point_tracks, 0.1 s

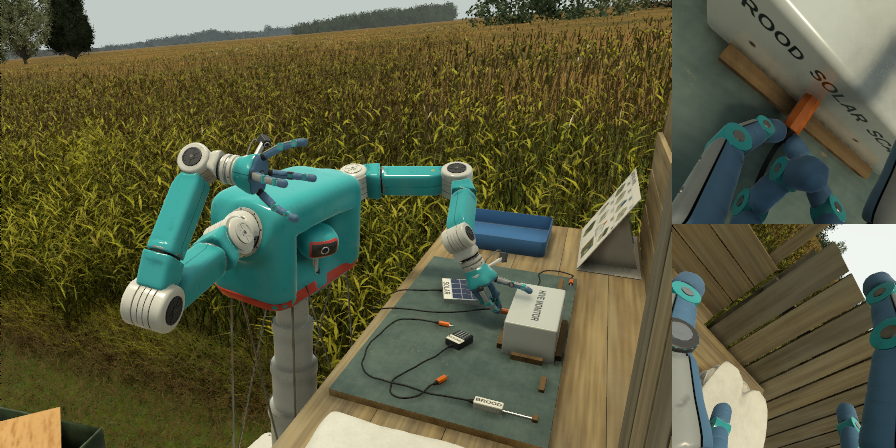R -73 -82 1103, 94 17 -29, -32 14 -94, 126, tips 0 -73 123, 72 0 123, 0 72 123, -72 0 123. L 428 223 1538, 50 87 5, 75 -40 -53, 67, tips 0 98 106, 7 0 123, 0 17 79, -8 0 123. Base. Camera 783, 0 -94 -33
0: (240.2, 170.2, 1.139)
1: (310.3, 177.0, 1.172)
2: (280.9, 182.4, 1.035)
3: (0.000, -0.073, 0.123)
4: (0.072, 0.000, 0.123)
5: (0.000, 0.072, 0.123)
6: (-0.072, 0.000, 0.123)
10: (474.6, 268.1, 1.533)
11: (511.7, 301.8, 1.515)
12: (482.2, 312.5, 1.562)
13: (0.000, 0.098, 0.106)
14: (0.007, 0.000, 0.123)
15: (0.000, 0.017, 0.079)
16: (-0.008, 0.000, 0.123)
base: (0.000, 0.000, 0.000)

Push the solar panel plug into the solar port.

0: (239.9, 170.2, 1.139)
1: (310.1, 176.9, 1.172)
2: (280.6, 182.3, 1.035)
10: (473.8, 268.1, 1.533)
11: (510.7, 301.9, 1.515)
12: (481.1, 312.4, 1.562)
13: (0.000, 0.098, 0.105)
14: (0.016, 0.000, 0.123)
16: (-0.017, 0.000, 0.123)
